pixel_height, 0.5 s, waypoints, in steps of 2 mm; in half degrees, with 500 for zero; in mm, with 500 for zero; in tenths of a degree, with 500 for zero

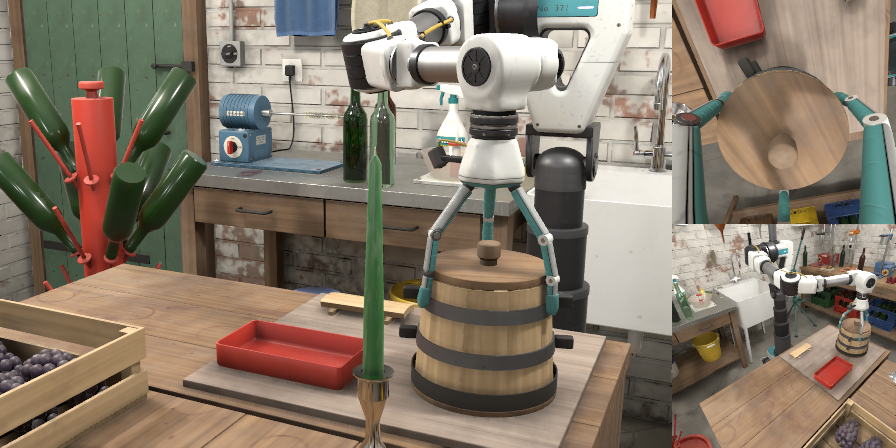R 197 327 1000, 0 100 0, 94 0 35, 166, tips 0 -90 200, 76 44 200, -78 45 200. Base. Camera 1270, 0 23 97, 100 0 0

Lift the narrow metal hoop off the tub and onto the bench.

R485284476500501500485t500525504i472484505m531481506 B500501500
